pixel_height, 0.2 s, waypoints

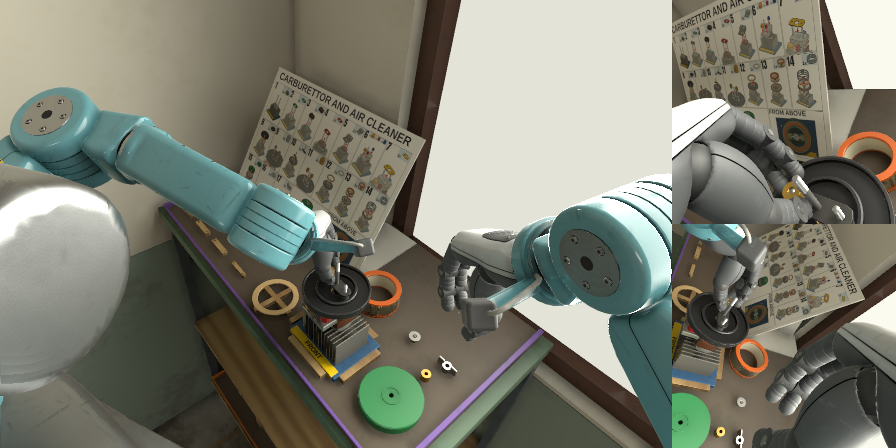R 148 355 282, 0 100 0, -16 0 99, 23, tips 15 28 124, 23 65 125, 7 65 126. L 6 454 436, 25 97 6, 3 5 -100, 14, tips 15 -34 124, 24 -62 125, 6 -62 125. Base. Camera 620, 2 64 77, 100 -4 0

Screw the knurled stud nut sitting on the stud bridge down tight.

R461312265500500500501t500500500i500500500m500500500 L327269165500514501486t502479493i498510497m499509496 B500500500
